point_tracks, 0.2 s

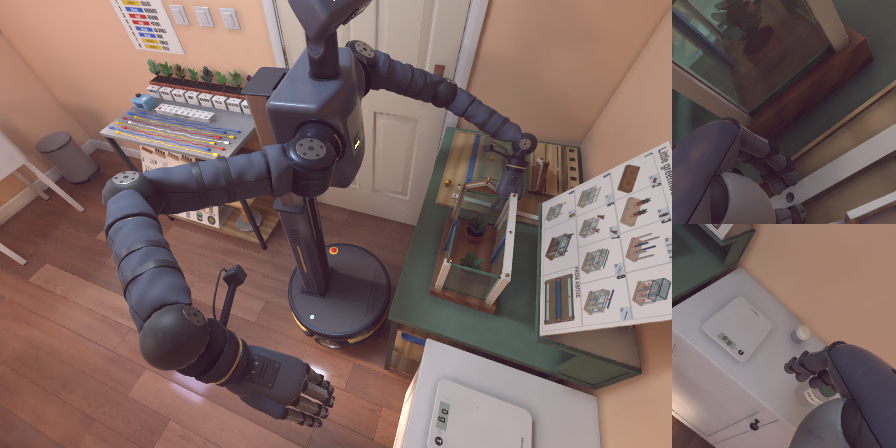R -69 257 512, 8 61 79, 96 16 -22, 96, tips 15 -12 123, 21 106 124, 4 106 125, -13 107 122, -28 104 102. L 566 -65 1123, 8 61 79, 40 -75 53, 14, tips 15 -32 125, 24 -60 126, 6 -61 125, -10 -40 64, -21 -40 58. Base. Camera 913, -8 -61 -79
0: (275.3, 362.3, 0.417)
1: (259.5, 372.5, 0.524)
2: (326.5, 392.2, 0.499)
3: (0.015, -0.012, 0.123)
4: (0.021, 0.106, 0.124)
5: (0.004, 0.106, 0.125)
6: (-0.013, 0.107, 0.122)
7: (-0.028, 0.104, 0.102)
10: (506.5, 180.6, 1.029)
11: (495.4, 201.4, 1.132)
12: (494.1, 208.2, 1.114)
13: (0.015, -0.032, 0.125)
14: (0.024, -0.060, 0.126)
15: (0.006, -0.061, 0.125)
16: (-0.010, -0.040, 0.064)
17: (-0.021, -0.040, 0.058)
base: (0.000, 0.000, 0.000)

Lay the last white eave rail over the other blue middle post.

0: (275.6, 362.8, 0.417)
1: (259.7, 372.9, 0.524)
2: (326.7, 392.6, 0.499)
10: (506.9, 179.7, 1.024)
11: (495.5, 202.0, 1.124)
12: (494.7, 206.2, 1.114)
13: (0.016, -0.046, 0.121)
14: (0.023, -0.054, 0.124)
15: (0.006, -0.056, 0.123)
16: (-0.010, -0.040, 0.061)
17: (-0.020, -0.040, 0.056)
